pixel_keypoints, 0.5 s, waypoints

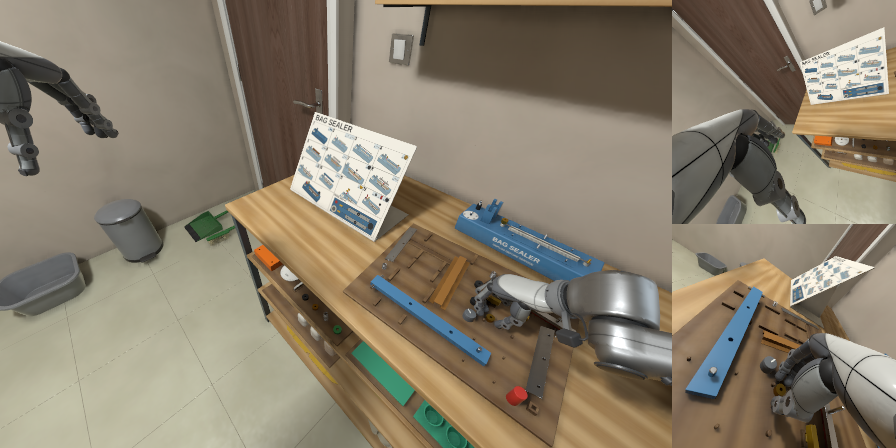R 353 209 596, -3 74 67, -52 -58 63, 23, tips 15 31 135, 26 70 135, 7 70 135, -11 43 71. L -373 -112 373, 0 76 64, -6 64 -76, 104, tips 9 10 133, 25 -112 135, 6 -113 135, -11 -113 131. Base. Camera 570, 0 -76 -65

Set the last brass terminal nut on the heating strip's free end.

R679589500657641513649630488t502510500i500491500m500491500r500501499 L170229501 B500500500
